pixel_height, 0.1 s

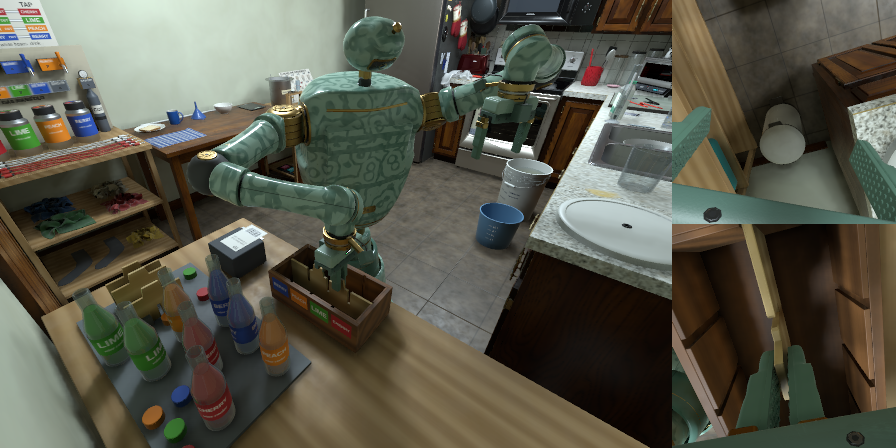R 6 519 535, -1 100 0, -62 0 -78, 8. L 385 266 723, 0 100 0, 94 0 34, 110. Base. Camera 615, 0 55 83, 100 0 0

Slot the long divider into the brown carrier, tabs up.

R338283095500500500511 L496149349 B500500500
